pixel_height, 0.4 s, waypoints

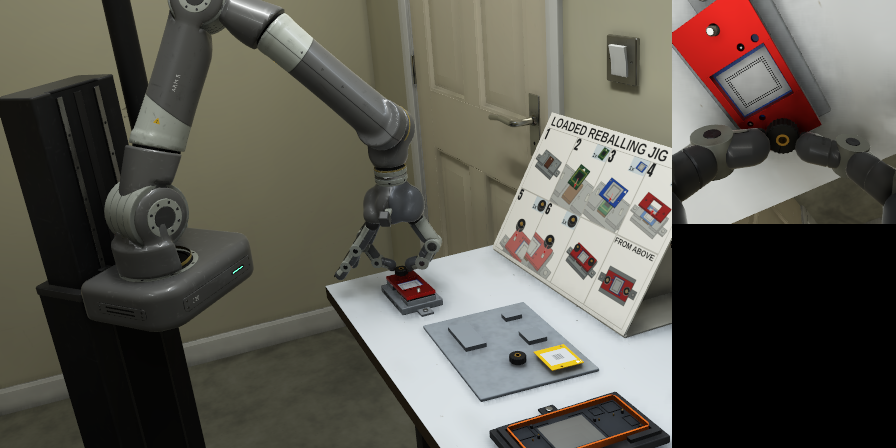R 49 598 1304, 0 100 0, -96 0 29, 17, tips 0 -22 158, 30 111 168, 0 18 160, -30 104 172. Base. Camera 644, -4 35 93, 99 13 0

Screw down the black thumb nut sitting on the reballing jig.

R400267046500500500508t500496500i500501500m500504500r500501500 B500500500
